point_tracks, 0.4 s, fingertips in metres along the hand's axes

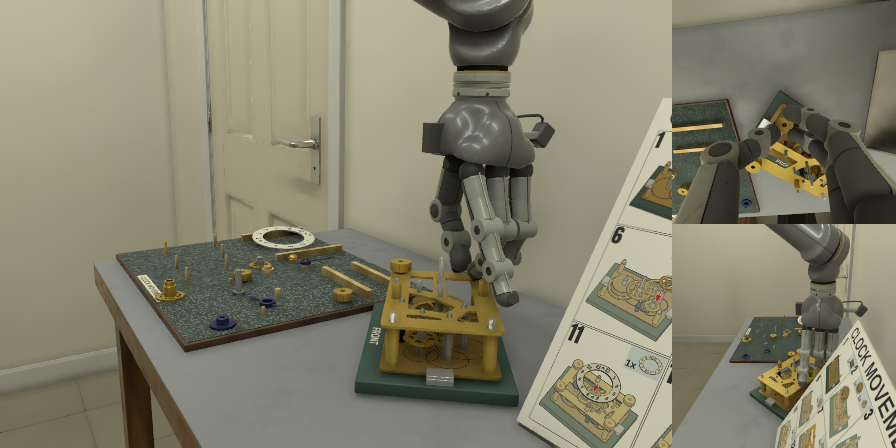R 151 39 638, -1 98 22, 37 21 -91, 8, tips 0 -17 174, 30 7 177, 0 15 177, -30 104 173. Base. Camera 267, 1 -97 -22
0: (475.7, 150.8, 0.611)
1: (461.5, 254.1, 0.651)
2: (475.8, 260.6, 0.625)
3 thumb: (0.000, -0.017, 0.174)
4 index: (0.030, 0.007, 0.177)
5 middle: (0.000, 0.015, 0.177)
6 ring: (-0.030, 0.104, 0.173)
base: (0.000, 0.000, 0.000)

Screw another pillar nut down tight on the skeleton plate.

0: (476.0, 150.3, 0.611)
1: (465.1, 254.4, 0.647)
2: (473.8, 259.3, 0.628)
3 thumb: (0.000, 0.007, 0.163)
4 index: (0.030, -0.009, 0.168)
5 middle: (0.000, -0.006, 0.168)
6 ring: (-0.030, 0.108, 0.170)
